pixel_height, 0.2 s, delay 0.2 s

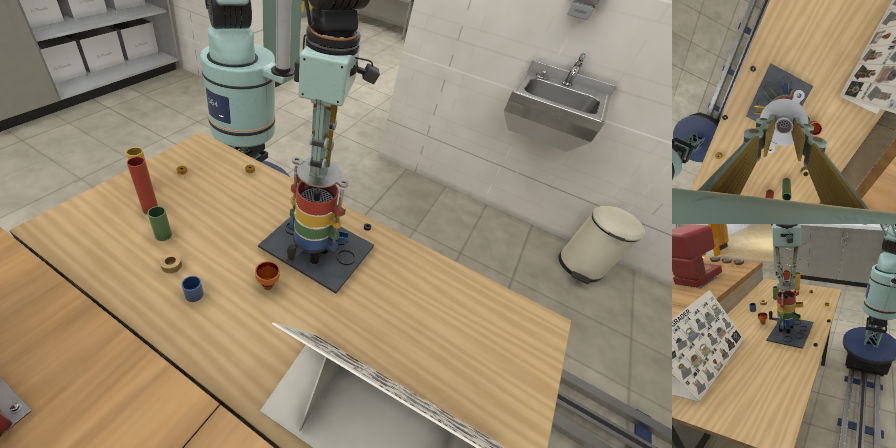R 21 471 666, 0 100 1, -23 1 -97, 33. Base. Camera 774, 8 70 71, 99 -11 0

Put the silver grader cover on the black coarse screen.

R319167286499500499488 B500500500
